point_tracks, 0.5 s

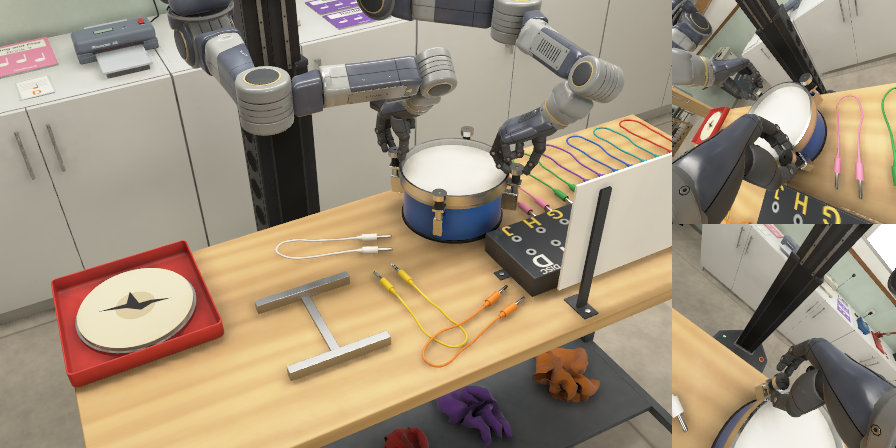R 119 -150 1403, 7 80 60, -47 -50 72, 31, tips 15 24 125, 24 70 125, 6 70 126, -10 40 66, -22 39 59. L 348 -110 1329, 5 80 60, 89 24 -39, 19, tips 16 -29 124, 24 -63 125, 6 -64 125, -10 -43 56, -22 -42 51. Base. Camera 866, -6 -80 -60
0: (392.9, 95.1, 1.331)
1: (400.6, 154.3, 1.385)
2: (387.2, 143.6, 1.422)
3: (0.015, 0.024, 0.125)
4: (0.024, 0.070, 0.125)
5: (0.006, 0.070, 0.126)
6: (-0.010, 0.040, 0.066)
7: (-0.022, 0.039, 0.059)
10: (523.6, 109.6, 1.257)
11: (526.6, 167.7, 1.321)
12: (506.4, 163.5, 1.337)
13: (0.016, -0.029, 0.124)
14: (0.024, -0.063, 0.125)
15: (0.006, -0.064, 0.125)
16: (-0.010, -0.043, 0.056)
17: (-0.022, -0.042, 0.051)
base: (0.000, 0.000, 0.000)

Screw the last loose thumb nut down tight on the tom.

0: (392.5, 95.0, 1.331)
1: (397.3, 152.0, 1.392)
2: (389.6, 145.6, 1.414)
3: (0.015, 0.037, 0.125)
4: (0.024, 0.058, 0.125)
5: (0.006, 0.057, 0.126)
7: (-0.021, 0.039, 0.059)
10: (523.5, 109.7, 1.256)
11: (523.2, 167.0, 1.323)
12: (510.4, 164.6, 1.333)
13: (0.015, -0.033, 0.123)
14: (0.024, -0.061, 0.124)
15: (0.006, -0.062, 0.124)
17: (-0.021, -0.041, 0.052)
